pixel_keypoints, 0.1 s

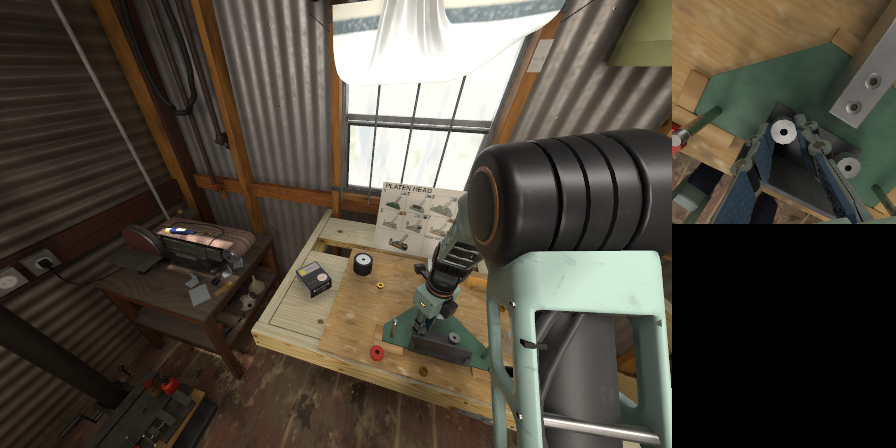R 253 303 655, 0 81 59, 87 -30 40, 27. Base. Camera 690, 0 -81 -58

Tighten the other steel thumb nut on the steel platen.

R594615503576659501590645507 B500500500
